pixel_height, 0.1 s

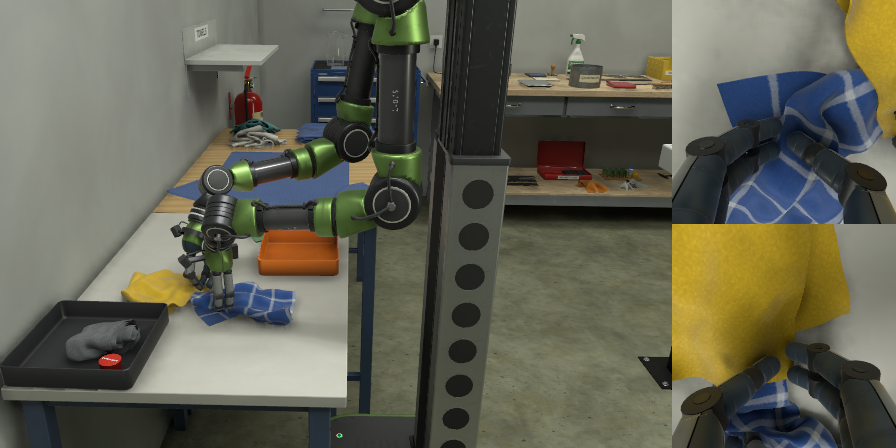R -305 662 1294, 0 100 0, 47 -1 88, 4, tips 0 -12 145, 12 10 147, -12 9 147. L -246 664 1206, 0 100 0, -37 0 93, 4, tips 0 11 145, 12 -10 146, -12 -10 147. Base. Camera 686, 0 37 93, 100 -1 0

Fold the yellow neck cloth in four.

R202282022500500500501t500500501i500500500m500500500 L221301020500500500499t500500500i500500499m500500500 B500500500
